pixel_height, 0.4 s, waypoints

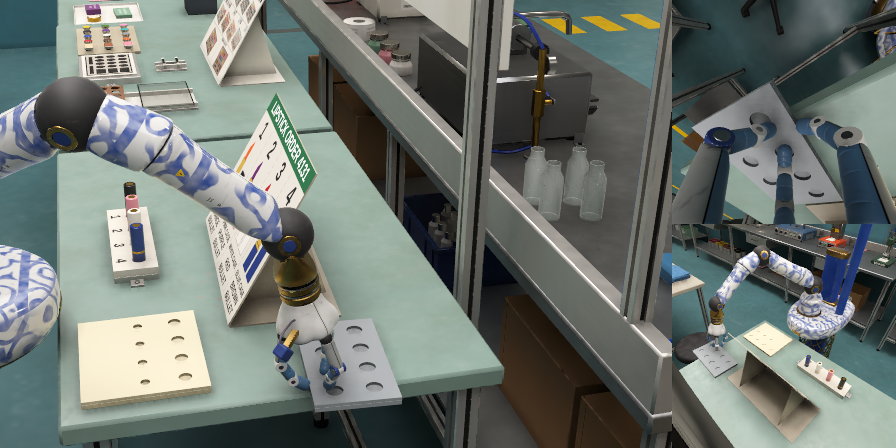R -19 862 1287, 18 98 7, -64 6 77, 27, tips 0 -18 144, 21 12 146, -18 11 145. Base. Camera 883, 0 43 90, 100 0 0

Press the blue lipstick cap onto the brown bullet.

R338373021499500500485t500506498i486492494m510493495 B500500500
